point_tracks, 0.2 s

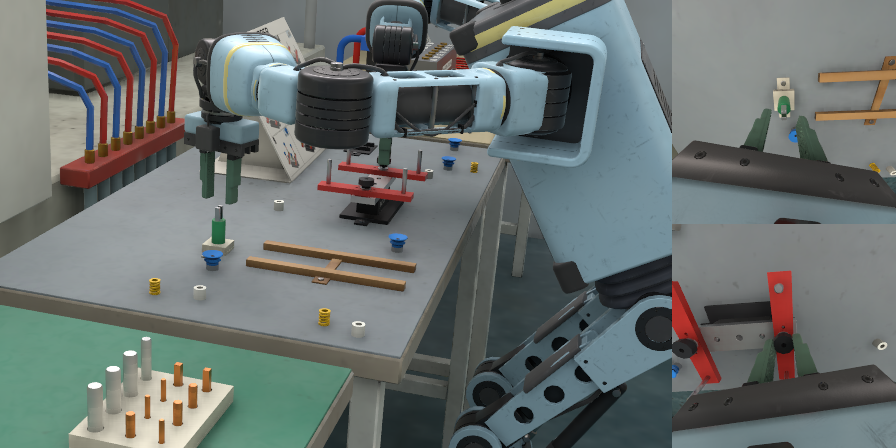R 92 -128 1909, -6 95 32, 11 -31 94, 25. L -183 -49 1601, -6 94 32, 85 22 -47, 36. Base. Camera 581, 6 -94 -32
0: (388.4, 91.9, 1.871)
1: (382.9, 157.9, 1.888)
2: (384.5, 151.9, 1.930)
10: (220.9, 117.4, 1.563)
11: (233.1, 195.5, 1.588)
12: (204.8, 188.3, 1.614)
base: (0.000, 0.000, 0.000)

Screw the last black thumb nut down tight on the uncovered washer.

0: (387.8, 92.7, 1.873)
1: (379.0, 157.3, 1.898)
2: (388.1, 153.9, 1.925)
10: (220.7, 117.1, 1.563)
11: (232.9, 195.2, 1.588)
12: (204.6, 187.9, 1.615)
